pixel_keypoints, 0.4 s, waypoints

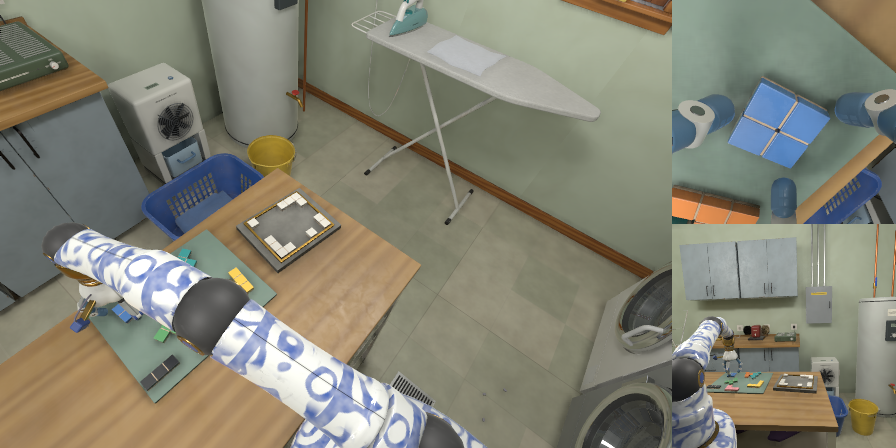R -475 182 783, -12 59 80, -81 -53 26, 68, tips 0 -41 143, 37 21 145, -37 21 144. Base. Camera 805, 9 -60 -79

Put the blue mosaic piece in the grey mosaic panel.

R271586518302636518282609513t500507493i492496489m508496489 B500500500
